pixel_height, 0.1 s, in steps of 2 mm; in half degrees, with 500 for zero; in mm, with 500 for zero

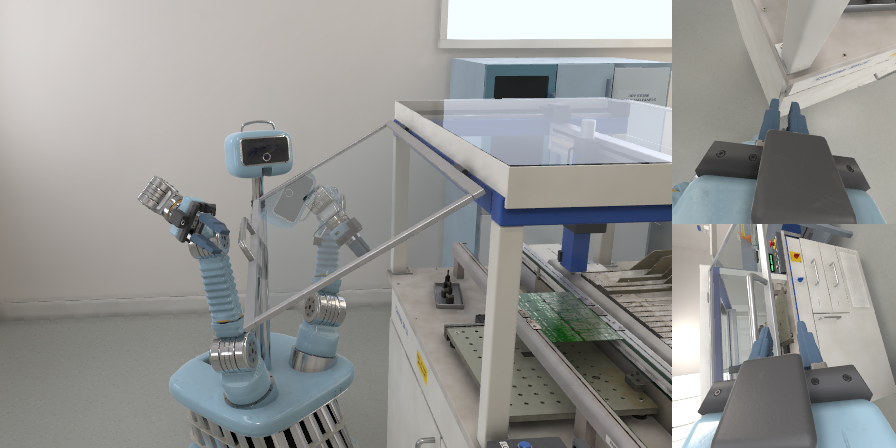R -258 445 1408, 72 29 -63, -41 91 -5, 37. L 92 648 1880, 65 70 -29, -41 0 -91, 16. Camera 1506, 0 28 96, 100 0 0

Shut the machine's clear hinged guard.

R229220551500501499500 L367256429
